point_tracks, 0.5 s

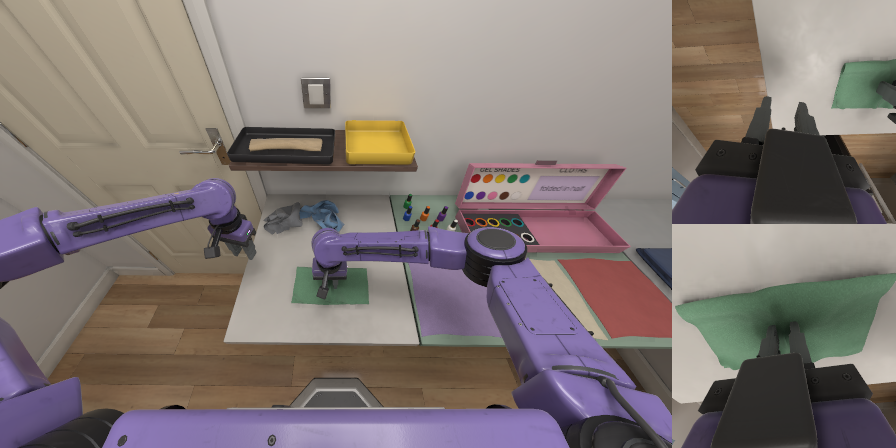R -17 188 710, 0 64 77, 100 -1 0, 19. L -260 79 636, 0 64 77, 97 19 -16, 36. Base. Head 0 50. Camera 679, 0 -64 -77
0: (328.6, 263.4, 0.618)
1: (323.5, 282.4, 0.710)
2: (335.7, 282.3, 0.710)
10: (228.2, 223.8, 0.545)
11: (252.3, 253.0, 0.632)
12: (234.6, 248.8, 0.641)
base: (0.000, 0.000, 0.000)
head: (-0.001, 0.872)

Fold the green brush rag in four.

0: (328.3, 263.5, 0.619)
1: (324.6, 282.5, 0.711)
2: (334.1, 282.4, 0.711)
10: (228.2, 223.8, 0.545)
11: (252.4, 253.0, 0.632)
12: (234.6, 248.8, 0.641)
